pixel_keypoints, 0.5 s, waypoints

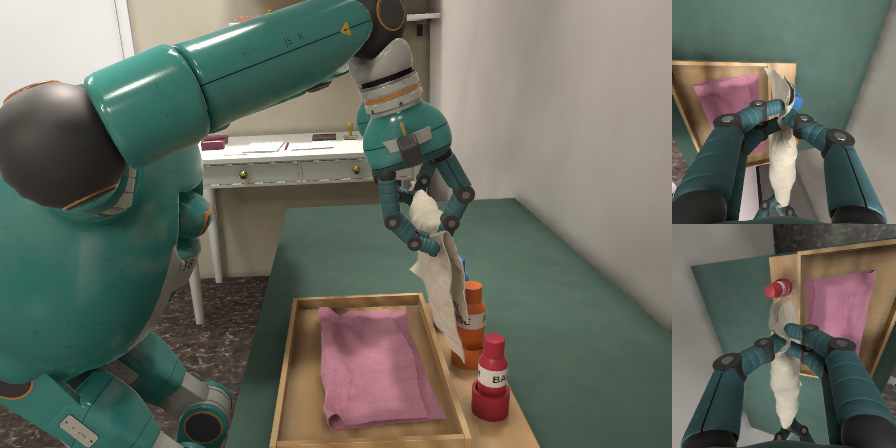R 110 14 603, 33 90 29, -94 31 11, 0, tips 0 -6 143, 12 8 145, -12 8 146. L 109 -46 783, 33 90 30, 94 -31 -11, 0, tips 0 7 144, 12 -7 146, -12 -7 146. Base. Camera 1196, -4 -95 -32

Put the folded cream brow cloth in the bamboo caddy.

R573370450617527452598536453t500502499i500498499m500498500 L555333462590454462572463463t500499500i500503499m500502499 B500500500
